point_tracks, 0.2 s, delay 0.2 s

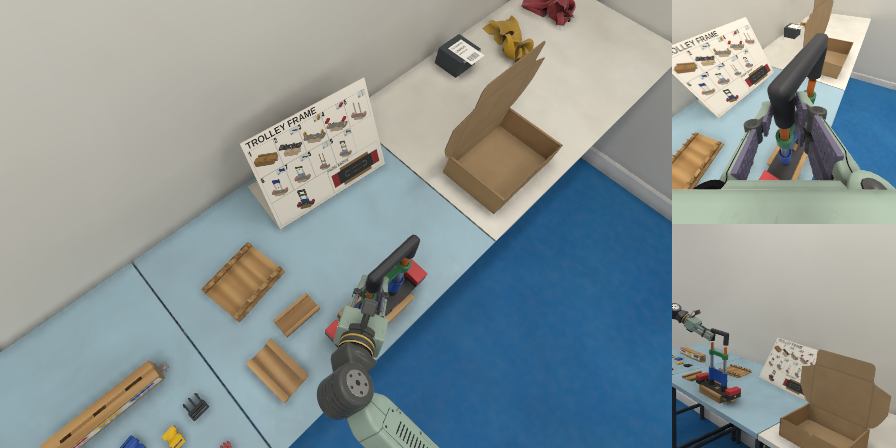R 75 128 844, 25 -55 80, 95 30 -9, 28. Base. Camera 1142, 3 -46 -89
0: (359.9, 330.1, 0.748)
1: (360.3, 282.2, 0.846)
2: (382.8, 289.5, 0.842)
base: (0.000, 0.000, 0.000)

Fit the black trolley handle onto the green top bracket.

0: (359.8, 333.0, 0.758)
1: (363.4, 285.0, 0.853)
2: (379.7, 290.6, 0.851)
